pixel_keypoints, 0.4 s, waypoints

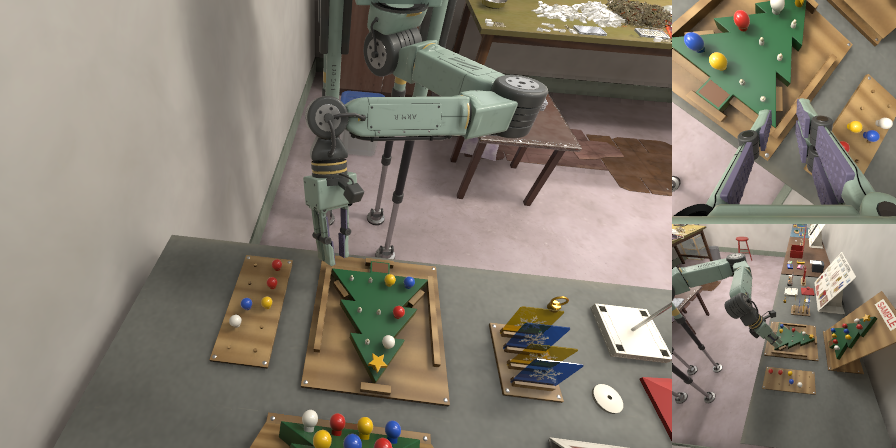R -2 51 671, 6 94 32, -83 23 -51, 28. Camera 1392, 4 -67 -74

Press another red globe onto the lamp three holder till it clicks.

R444453546451536548428538558
